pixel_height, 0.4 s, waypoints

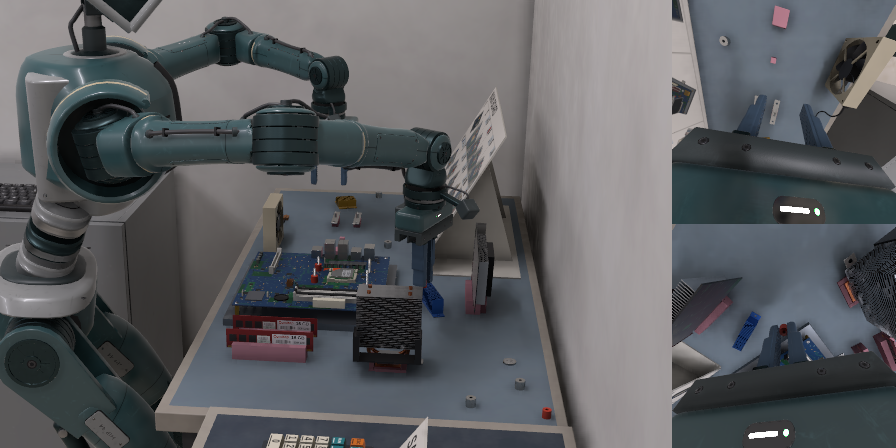R 140 617 1512, 1 100 0, -52 0 -85, 11. L -12 584 1943, 0 100 1, -100 0 10, 48. Base. Camera 708, 0 33 94, 100 0 0

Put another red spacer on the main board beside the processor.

R377244095501491500489 L328177124 B500500500
